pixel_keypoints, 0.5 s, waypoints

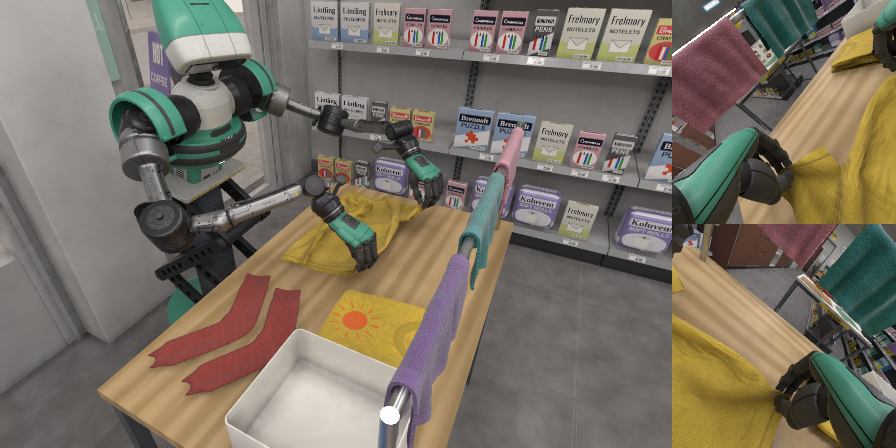R 64 91 983, 9 86 51, 88 17 -44, 1, tips 16 41 122, 21 57 125, 4 57 124, -12 53 122, -27 55 109. L 249 -59 1147, 11 90 43, -55 -30 78, 1, tips 16 -42 122, 21 -58 124, 4 -58 124, -13 -55 121, -28 -58 109. Base. Camera 666, -2 -84 -55

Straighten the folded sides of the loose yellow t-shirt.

R521490499522551498527554501t501505498i500496499m500498499r500501500l500500500 L583405500583464496586466502t500497499i500502499m500500500r500500500 B500500500
